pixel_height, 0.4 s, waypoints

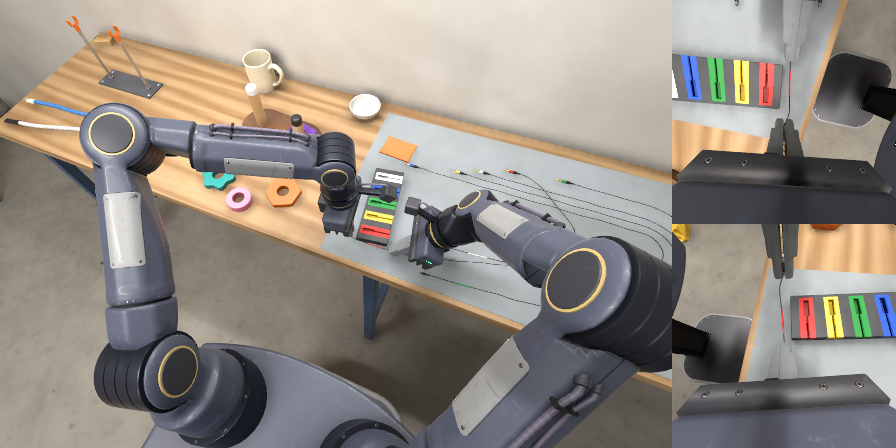R 76 725 352, -59 80 13, 22 0 98, 0. L -23 685 383, 6 100 -2, -27 0 -96, 2. Camera 744, -6 86 50, 100 7 0

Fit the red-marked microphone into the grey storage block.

R405245030499509498500 L355227056498500492502
